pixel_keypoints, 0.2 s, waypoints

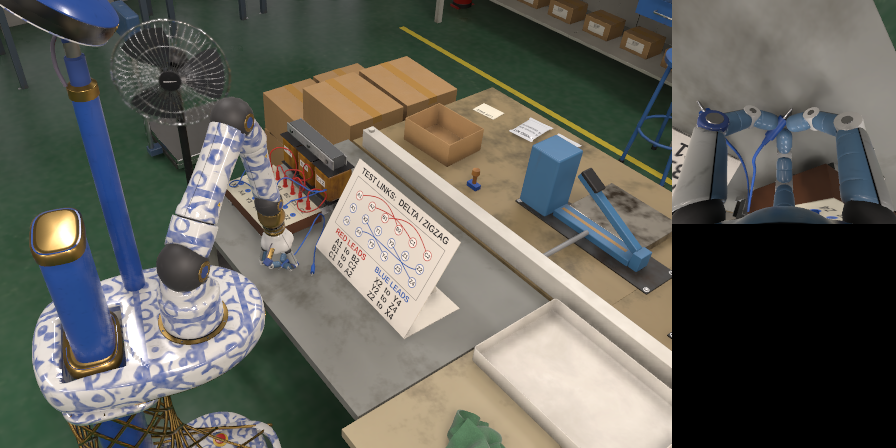R -154 118 1931, 9 69 71, -75 -43 51, 10, tips 0 -16 132, 10 6 132, -10 6 131. Base. Camera 1359, 1 -76 -65

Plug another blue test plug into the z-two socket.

R440511495449556496443552494t500504498i498497499m502496498
